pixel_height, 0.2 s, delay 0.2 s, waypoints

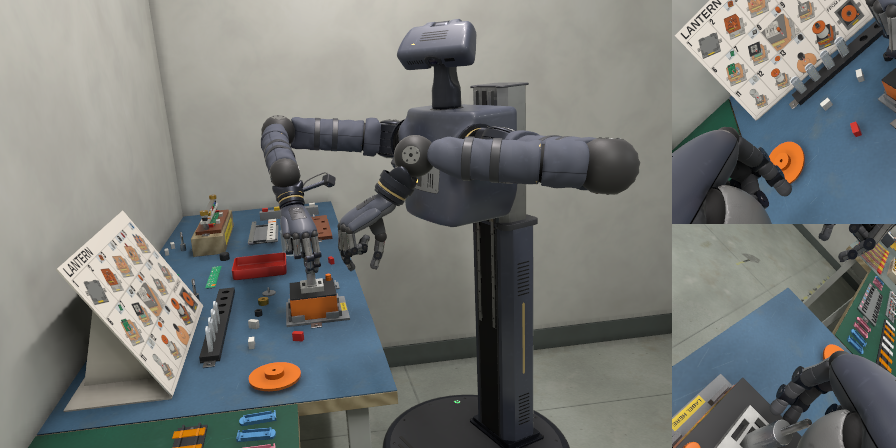R -99 436 1283, -1 100 0, 29 0 -96, 28, tips 15 25 124, 24 68 125, 7 68 126, -10 41 64, -21 39 58. L 18 363 1052, -1 100 0, 100 1 0, 15, tips 15 -26 125, 15 -68 125, 6 -43 74, -10 -40 66, -21 -39 60. Base. Camera 555, -2 26 97, 100 9 0

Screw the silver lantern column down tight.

R308263119501422501500t500500500i500500500m500500500r500500501l501500501 L362262191500500500499t500500500i500501500m500500500r500499499l500500500 B500500500
